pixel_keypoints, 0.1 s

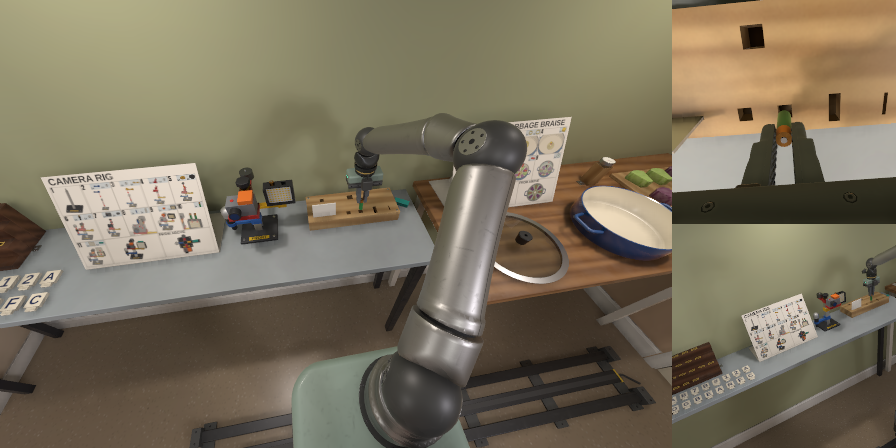R 90 -89 874, -1 65 76, 99 -12 11, 12. Base. Camera 721, 0 -64 -76

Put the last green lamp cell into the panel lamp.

R523405459517450464523449463 B500500500
